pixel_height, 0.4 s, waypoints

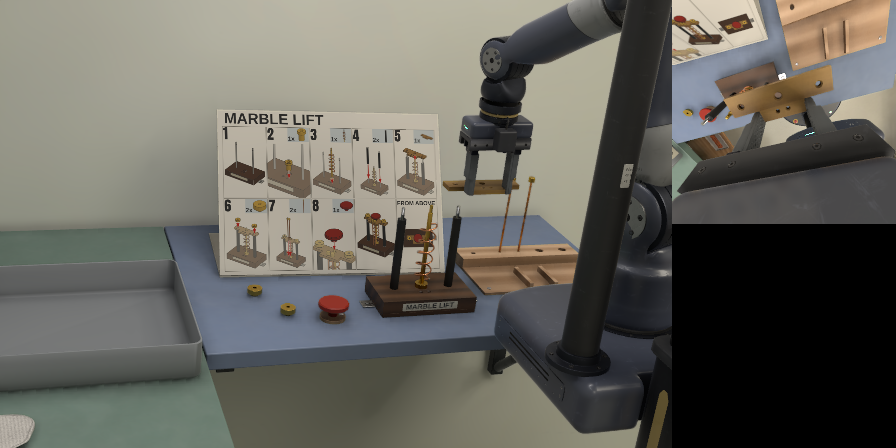R 311 590 1639, 1 100 1, 96 -1 28, 58. Base. Camera 805, 3 38 92, 100 -9 0

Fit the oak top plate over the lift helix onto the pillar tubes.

R446192214499500501491 B500500500
